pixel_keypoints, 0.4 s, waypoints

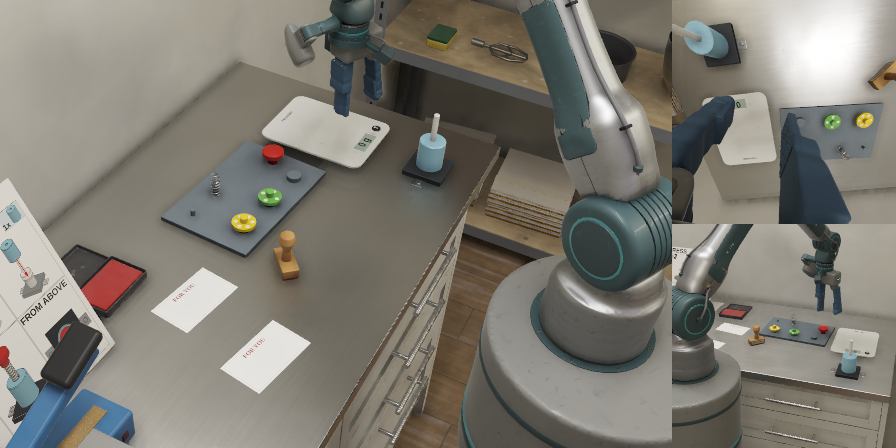R 14 -209 1571, -6 75 66, -76 39 -52, 59. Camera 1965, 7 -75 -66

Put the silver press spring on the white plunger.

R427277494443353494407376494
